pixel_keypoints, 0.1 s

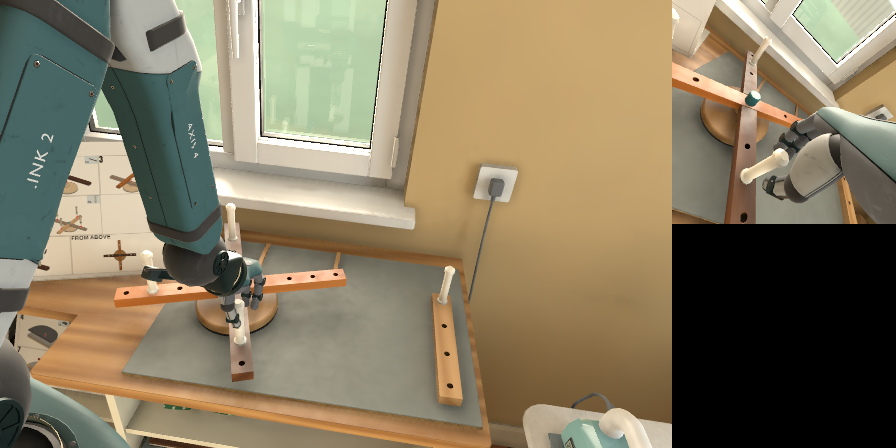R -156 146 787, -3 82 57, 33 -53 78, 32, tips 15 23 124, 24 71 126, 7 70 125. Base. Camera 706, 7 -84 -54

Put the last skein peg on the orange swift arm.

R417537490414636495431601497t500500500i500500500m500501500 B500500500
